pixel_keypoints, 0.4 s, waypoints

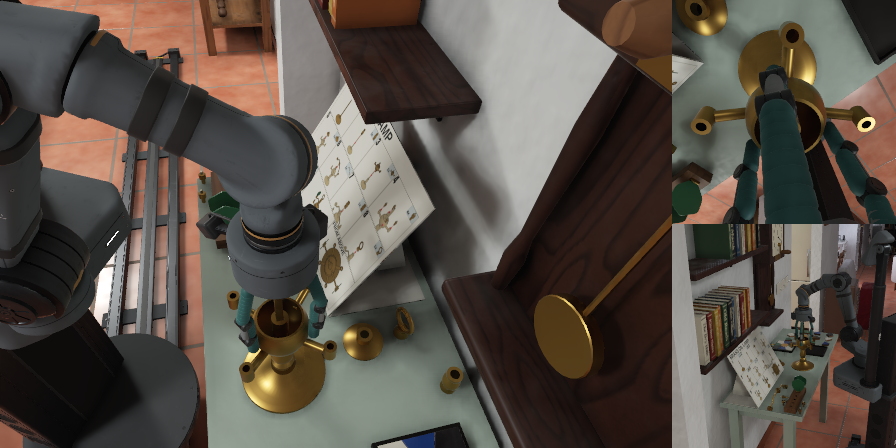R -78 137 621, -6 66 75, 29 73 -62, 81. Base. Camera 726, 5 -66 -75

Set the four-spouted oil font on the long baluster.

R440572501436594508453701493
